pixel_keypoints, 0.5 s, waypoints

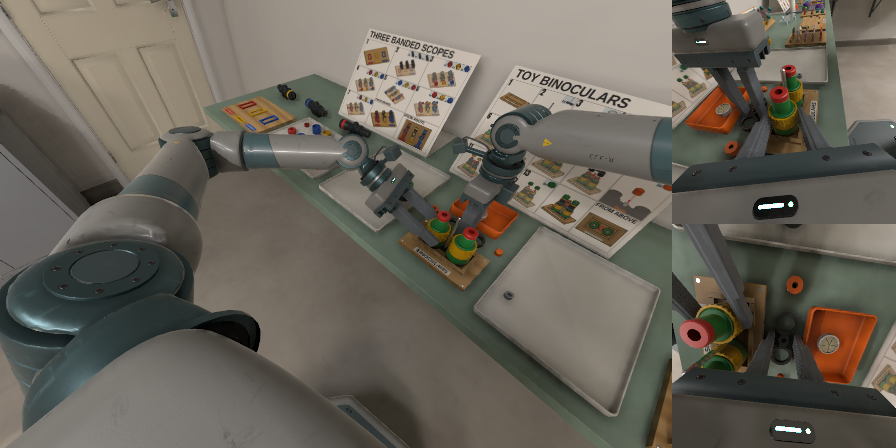R 312 15 636, 0 67 74, 76 -48 43, 34. L 225 18 592, 74 67 6, -53 63 -57, 48. Base. Camera 495, 0 -67 -74

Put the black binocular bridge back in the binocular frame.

R648451498 L560454492594521499603496490 B500500500
